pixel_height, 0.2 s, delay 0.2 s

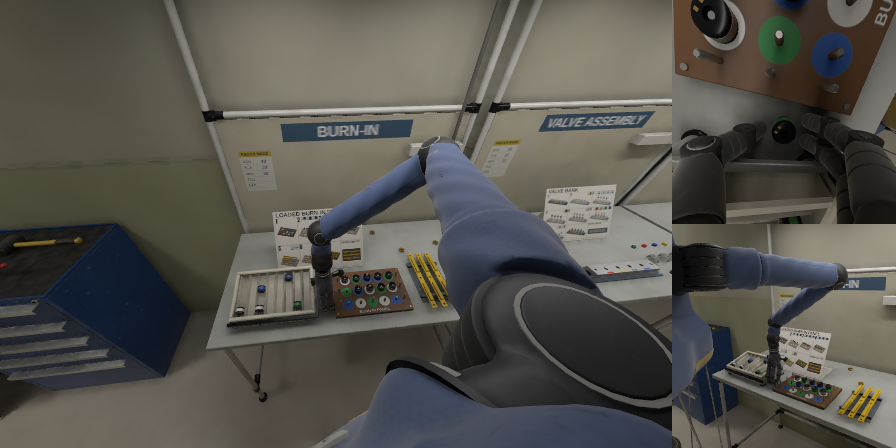R -49 864 531, 1 100 -1, 28 -2 -96, 44, tips 0 -34 176, 15 32 178, -15 32 178. Base. Camera 890, 0 64 77, 100 0 0

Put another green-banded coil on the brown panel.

R324298024500500500493t500506500i500494500m500494500 B500500500
